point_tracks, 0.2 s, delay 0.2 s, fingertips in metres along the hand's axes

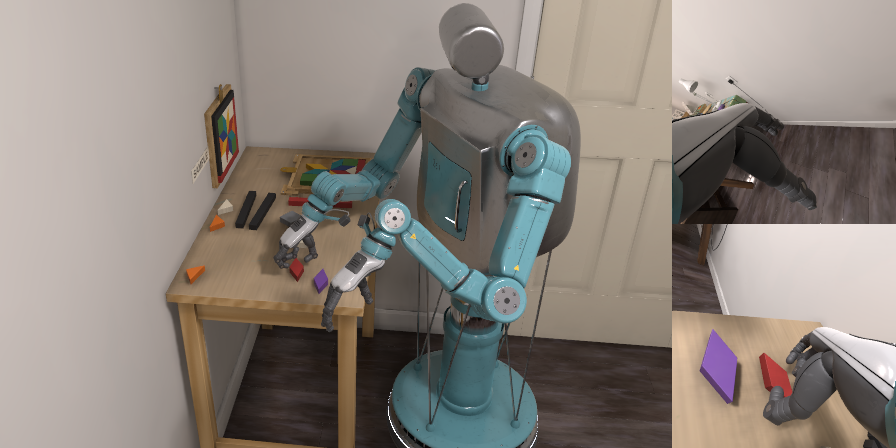R -102 109 1785, 1 85 53, -88 25 -39, 26, tips 16 18 107, 16 75 108, 6 43 74. L 25 181 1426, 1 85 53, 76 -35 55, 96, tips 15 12 123, 21 -106 124, 4 -106 125. Base. Camera 1052, 0 -85 -53
0: (294.0, 225.7, 1.722)
1: (303.7, 262.3, 1.794)
2: (287.7, 267.2, 1.776)
3 thumb: (0.016, 0.018, 0.107)
4 index: (0.016, 0.075, 0.108)
5 middle: (0.006, 0.043, 0.074)
10: (347.4, 262.6, 1.363)
11: (367.6, 298.5, 1.458)
12: (326.0, 321.8, 1.394)
13 thumb: (0.015, 0.012, 0.123)
14 index: (0.021, -0.106, 0.124)
15 middle: (0.004, -0.106, 0.125)
base: (0.000, 0.000, 0.000)

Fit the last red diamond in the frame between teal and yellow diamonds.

0: (293.8, 229.6, 1.729)
1: (301.7, 266.6, 1.799)
2: (289.4, 270.3, 1.785)
3 thumb: (0.017, 0.026, 0.107)
4 index: (0.016, 0.071, 0.107)
